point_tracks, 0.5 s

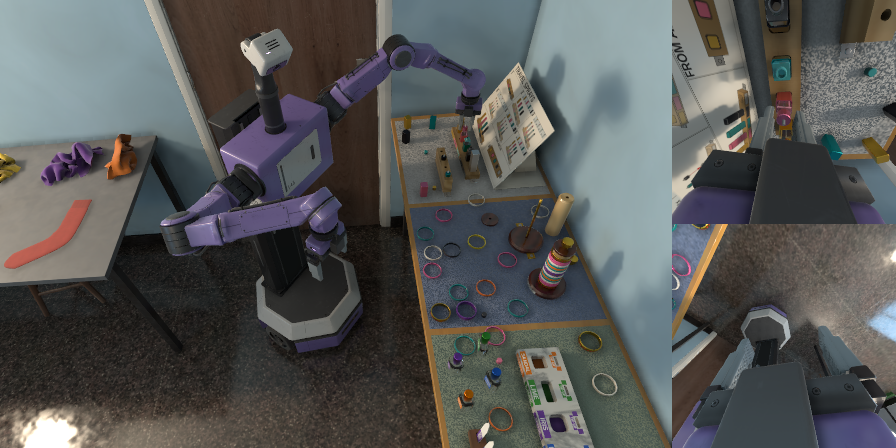R -16 95 1162, 9 64 77, -59 65 -48, 94. L 517 -391 1790, 9 64 76, -97 -12 21, 29. Base. Camera 1263, -9 -64 -77
0: (323.7, 231.0, 1.070)
1: (341.4, 244.9, 1.189)
2: (315.3, 275.4, 1.135)
10: (468.7, 99.7, 1.698)
11: (458.2, 124.7, 1.795)
12: (470.8, 125.6, 1.785)
base: (0.000, 0.000, 0.000)

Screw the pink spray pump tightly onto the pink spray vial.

0: (323.7, 230.8, 1.070)
1: (341.3, 244.7, 1.189)
2: (315.2, 275.3, 1.135)
10: (468.3, 99.9, 1.697)
11: (462.4, 129.0, 1.776)
12: (465.8, 121.7, 1.803)
